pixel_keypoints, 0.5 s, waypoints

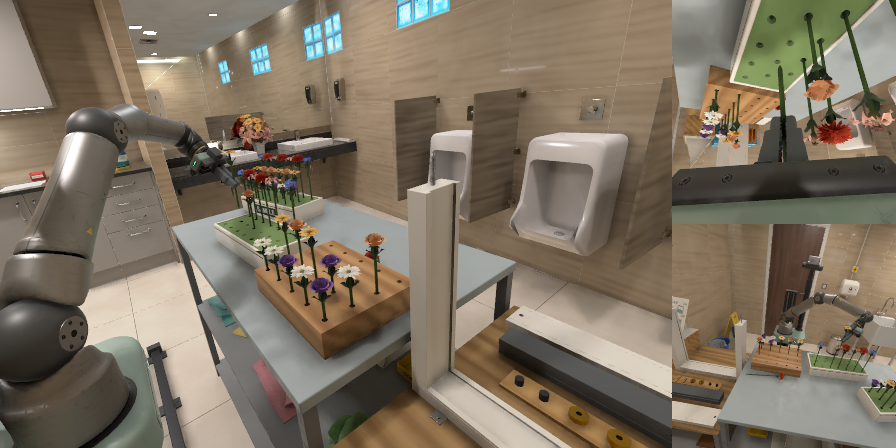R -311 -125 984, 75 66 -1, 33 -36 87, 5. Base. Camera 566, -10 -93 -35

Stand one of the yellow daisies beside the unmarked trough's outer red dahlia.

R369431610399460646400459637 B500500500
